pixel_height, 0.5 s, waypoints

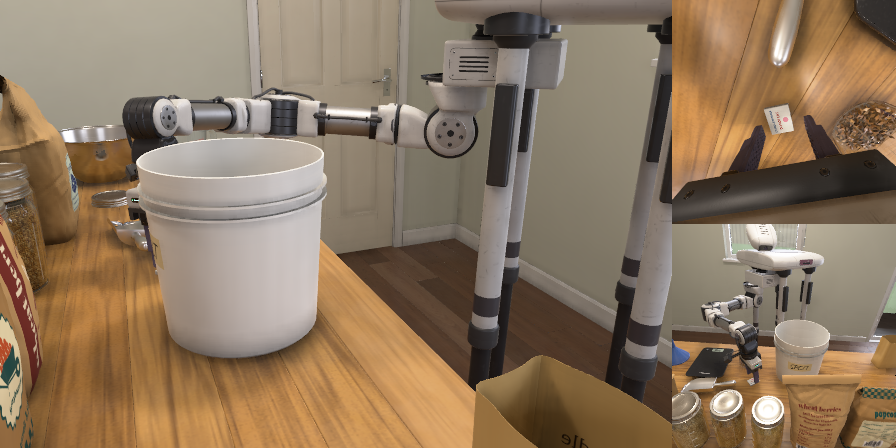R -272 354 865, 7 100 -5, 49 1 87, 55. Camera 387, 0 33 94, 100 1 0

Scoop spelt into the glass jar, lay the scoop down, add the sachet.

R170266011
